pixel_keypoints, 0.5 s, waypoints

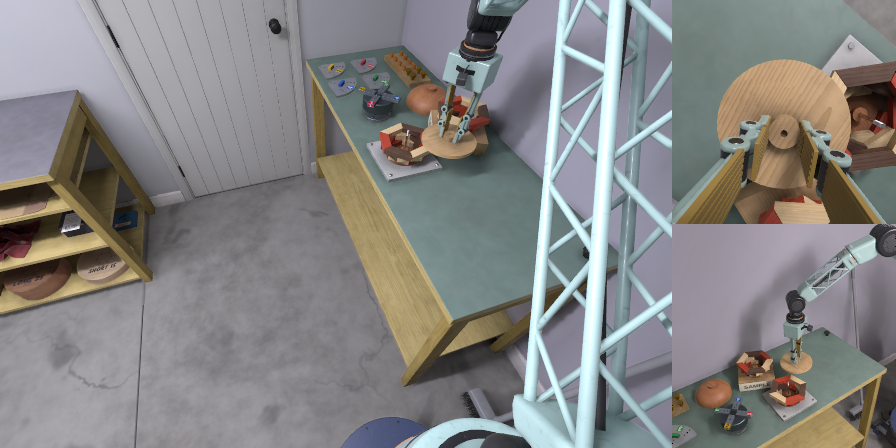R 370 -296 1020, 1 63 78, -74 -52 43, 35. Base. Camera 795, 0 -62 -78

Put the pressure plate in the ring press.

R581288554576341558571338542 B500500500
